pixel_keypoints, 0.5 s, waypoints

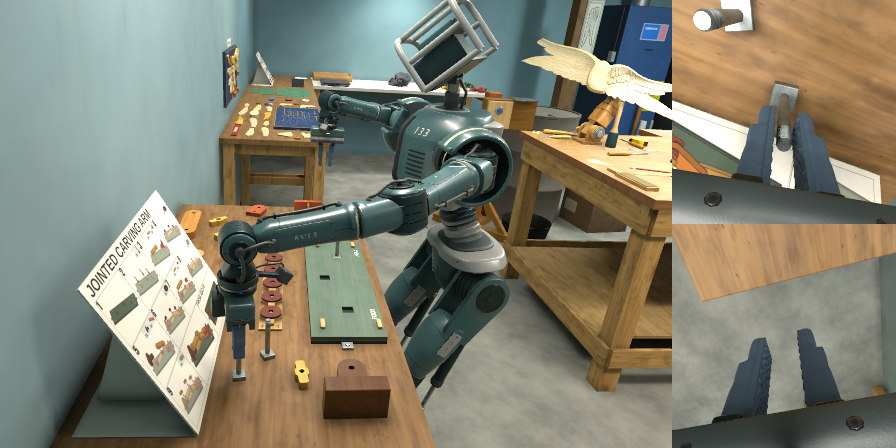R -38 -212 1756, -8 92 37, -99 -5 -10, 22. L -176 223 920, -7 92 38, 25 38 -89, 15. Base. Camera 631, 6 -92 -38

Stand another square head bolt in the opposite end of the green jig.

R491355500 L402586495403678503403668489 B500500500
